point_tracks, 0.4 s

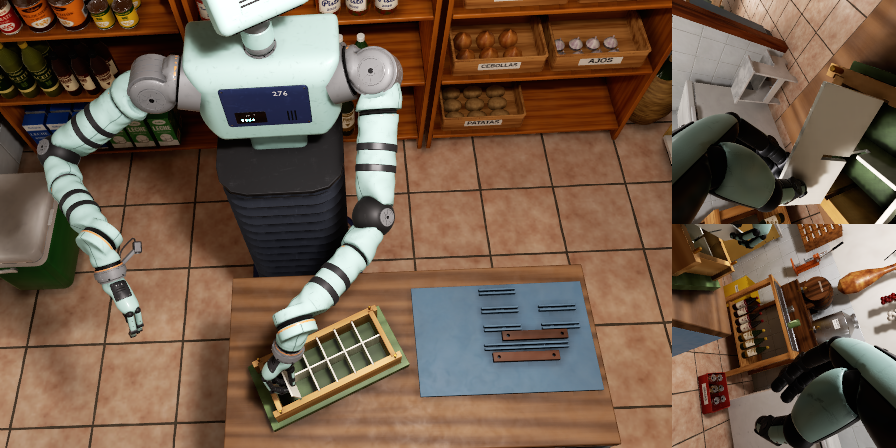R -445 219 1352, -11 77 63, 58 57 -59, 24, tips 13 21 105, 18 57 105, 3 57 105. L -103 347 1341, 38 66 65, 88 -47 -4, 0, tips 13 -32 104, 18 -44 105, 3 -45 105. Base. Camera 1487, -4 -45 -89
0: (124.9, 285.0, 1.276)
1: (127.1, 317.0, 1.365)
2: (134.8, 330.3, 1.339)
3: (0.013, 0.021, 0.105)
4: (0.018, 0.057, 0.105)
5: (0.003, 0.057, 0.105)
10: (262.2, 354.7, 1.263)
11: (291.5, 381.2, 1.341)
12: (283.3, 385.4, 1.342)
13: (0.013, -0.032, 0.104)
14: (0.018, -0.044, 0.105)
15: (0.003, -0.045, 0.105)
base: (0.000, 0.000, 0.000)

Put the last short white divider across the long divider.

0: (125.1, 284.9, 1.276)
1: (127.3, 316.9, 1.365)
2: (135.0, 330.3, 1.339)
3: (0.012, 0.020, 0.105)
10: (261.7, 354.7, 1.271)
11: (291.6, 381.7, 1.347)
12: (283.6, 386.0, 1.348)
13: (0.015, -0.041, 0.101)
14: (0.018, -0.038, 0.103)
15: (0.004, -0.043, 0.103)
